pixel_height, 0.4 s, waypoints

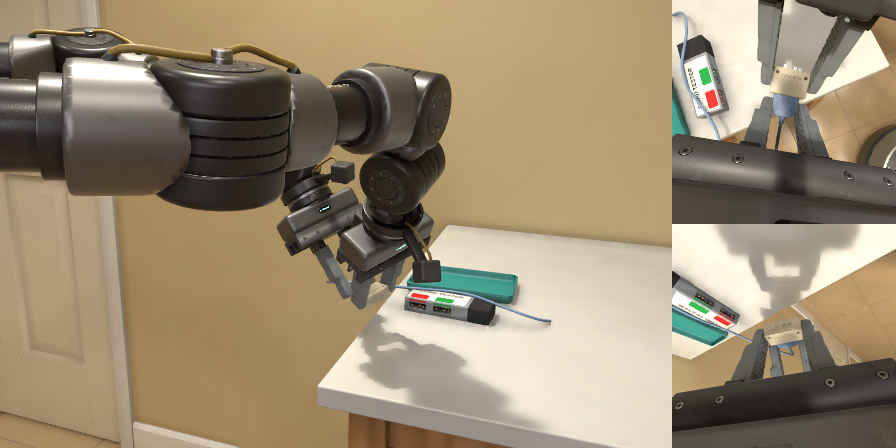R 52 306 788, -10 86 51, -78 25 -57, 39. L 29 310 822, 49 81 -31, -79 26 -56, 27. Camera 377, 0 27 96, 100 -1 0

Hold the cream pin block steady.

R366286070502499501490 L360283070498501499473
